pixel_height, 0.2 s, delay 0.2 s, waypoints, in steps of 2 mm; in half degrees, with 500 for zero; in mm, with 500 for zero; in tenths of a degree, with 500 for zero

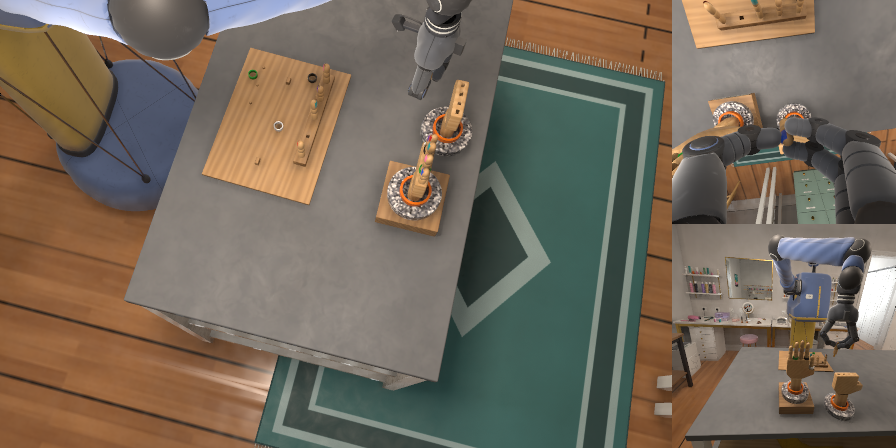R 196 1073 630, 2 100 -1, 45 0 89, 1, tips 0 -14 158, 15 10 160, -15 10 160. Base. Camera 2147, 1 96 29, 100 -1 0

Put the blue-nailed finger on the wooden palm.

R464085539500579494499t500503498i500498499m500499499 B500500500
